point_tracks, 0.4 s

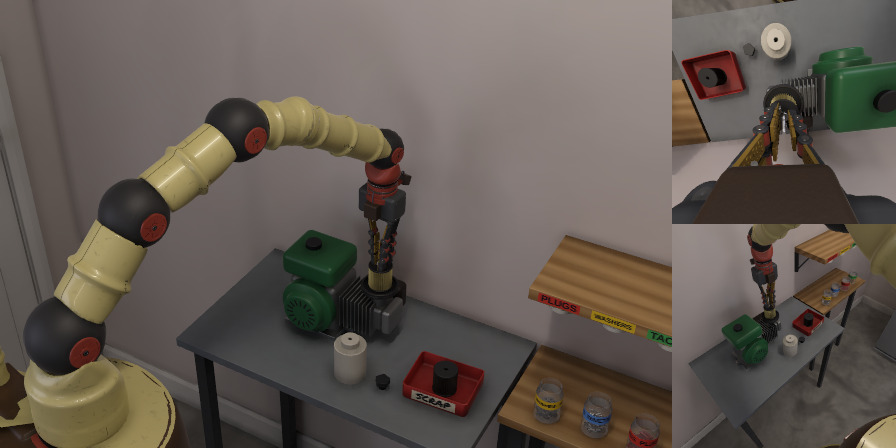R 98 73 2068, 0 82 58, -81 -33 48, 13. Camera 1483, -1 -82 -57
0: (380.7, 211.4, 1.999)
1: (385.6, 258.9, 2.060)
2: (373.1, 253.6, 2.076)

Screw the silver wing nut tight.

0: (381.0, 211.2, 1.999)
1: (393.3, 261.2, 2.053)
2: (366.1, 251.2, 2.083)
